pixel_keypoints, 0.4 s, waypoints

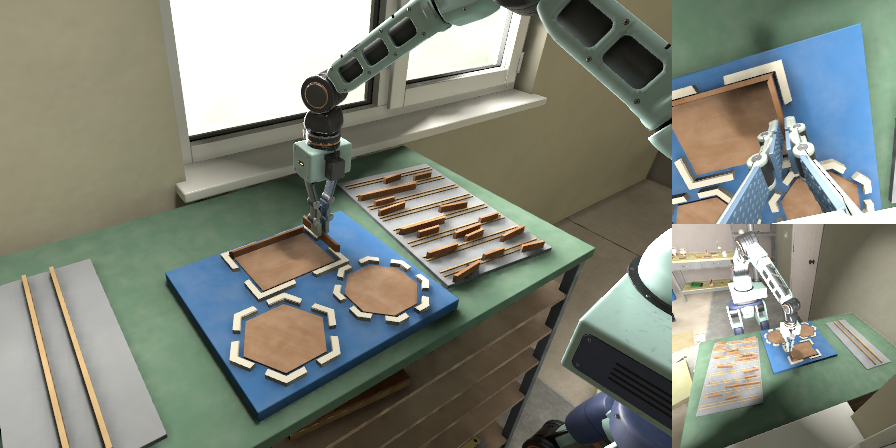R -33 1 974, -5 83 55, 81 -29 51, 5. Base. Camera 620, 4 -83 -55

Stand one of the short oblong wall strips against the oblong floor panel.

R485429506480507507488504504 B500500500
